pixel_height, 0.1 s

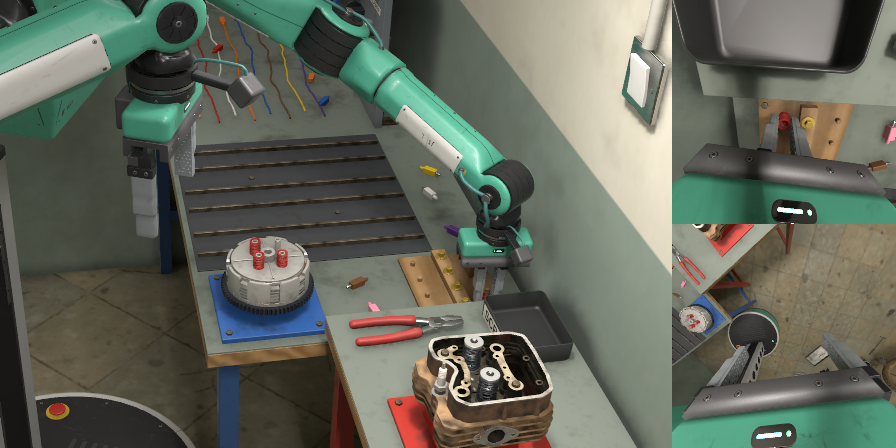R -141 636 978, 0 100 0, -20 0 -98, 110. L 306 1110 1446, 0 100 -1, -99 0 -10, 17. Base. Camera 1138, 3 56 83, 100 -5 0

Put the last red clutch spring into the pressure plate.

R166193502500500500500 L486290037500500500495 B500500500
